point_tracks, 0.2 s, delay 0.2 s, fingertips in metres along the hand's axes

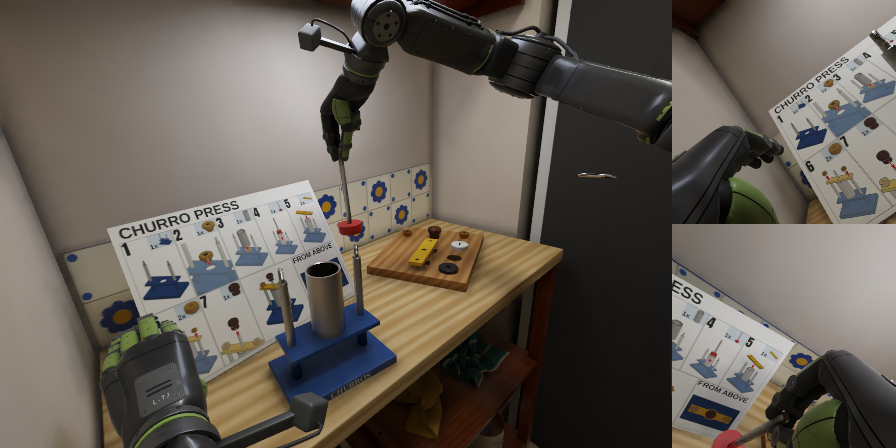R 9 -131 584, 8 94 33, -50 -25 83, 0, tips 14 37 124, 24 52 125, 6 48 124, -11 43 56, -22 42 51. L -195 181 381, -39 44 81, 44 86 -25, 96, tips 15 12 123, 21 -106 124, 4 -106 125, -13 -107 122, -28 -104 102. Base. Camera 407, -9 -94 -32
0: (334.6, 82.0, 0.544)
1: (342.6, 152.7, 0.575)
2: (337.0, 152.0, 0.592)
3 thumb: (0.014, 0.037, 0.124)
4 index: (0.024, 0.052, 0.125)
5 middle: (0.006, 0.048, 0.124)
6 ring: (-0.011, 0.043, 0.056)
7 little: (-0.022, 0.042, 0.051)
10: (170.3, 365.6, 0.283)
11: (189.5, 421.2, 0.366)
12: (159.7, 327.0, 0.395)
13 thumb: (0.015, 0.012, 0.123)
14 index: (0.021, -0.106, 0.124)
15 middle: (0.004, -0.106, 0.125)
16 ring: (-0.013, -0.107, 0.122)
17 little: (-0.028, -0.104, 0.102)
base: (0.000, 0.000, 0.000)

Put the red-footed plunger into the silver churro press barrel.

0: (316.3, 50.4, 0.448)
1: (327.2, 137.3, 0.479)
2: (320.9, 137.1, 0.496)
3 thumb: (0.018, 0.046, 0.121)
4 index: (0.021, 0.043, 0.122)
6 ring: (-0.010, 0.043, 0.056)
10: (170.1, 365.7, 0.283)
11: (189.3, 421.4, 0.366)
12: (159.6, 327.1, 0.395)
